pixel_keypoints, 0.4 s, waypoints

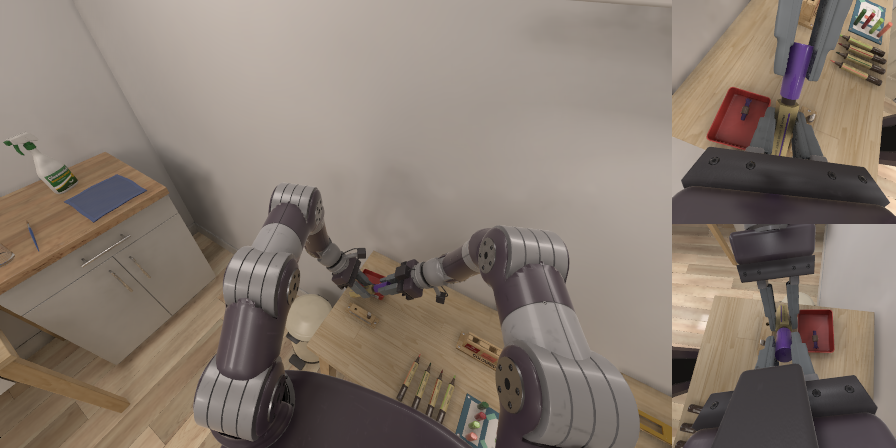R 145 186 806, -61 36 70, 28 -73 63, 22. L 96 207 853, 66 66 35, -33 68 -66, 27. Base. Camera 847, 0 -69 -73

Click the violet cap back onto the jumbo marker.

R581582509546597514548587495 L505562499528599509530592489 B500500500
